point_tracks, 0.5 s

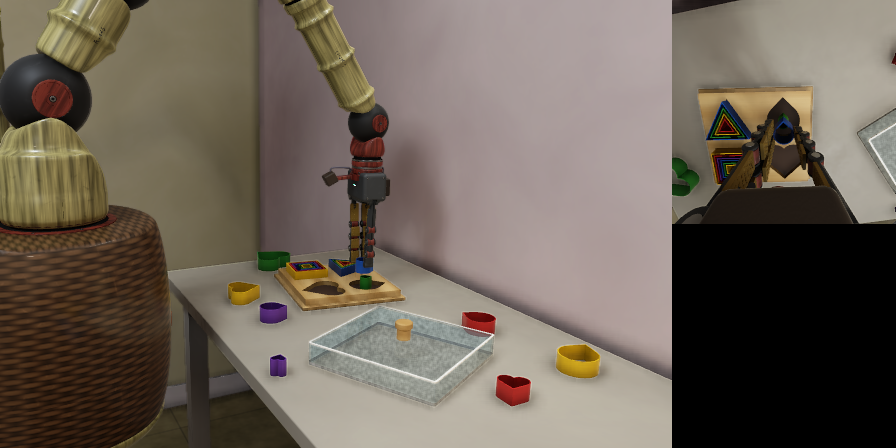R 59 66 1333, -2 98 22, 35 21 -91, 31. Base. Camera 446, 2 -97 -22
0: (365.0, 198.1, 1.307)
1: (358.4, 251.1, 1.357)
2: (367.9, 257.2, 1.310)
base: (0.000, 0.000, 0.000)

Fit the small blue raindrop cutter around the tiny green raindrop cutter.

0: (366.2, 199.6, 1.311)
1: (360.3, 252.4, 1.360)
2: (369.2, 258.5, 1.314)
